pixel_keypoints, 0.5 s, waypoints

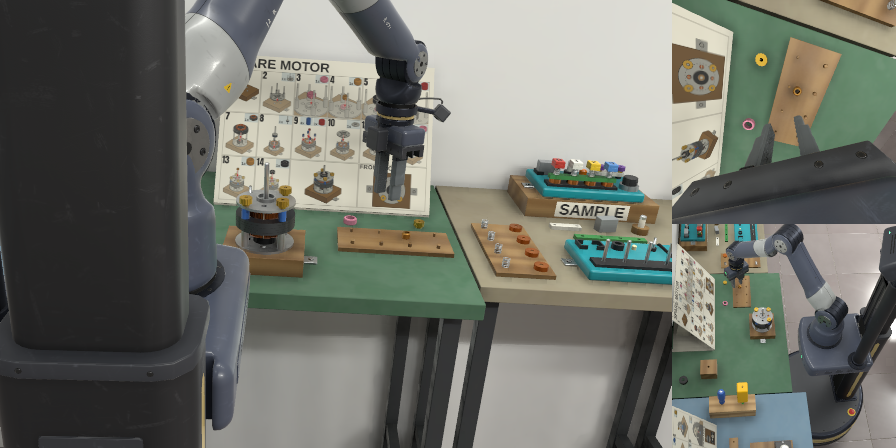R 90 -60 1194, -8 92 38, 55 36 -75, 31. Base. Camera 491, 7 -92 -38

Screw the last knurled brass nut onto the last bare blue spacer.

R589375560567466543595471572 B499500500
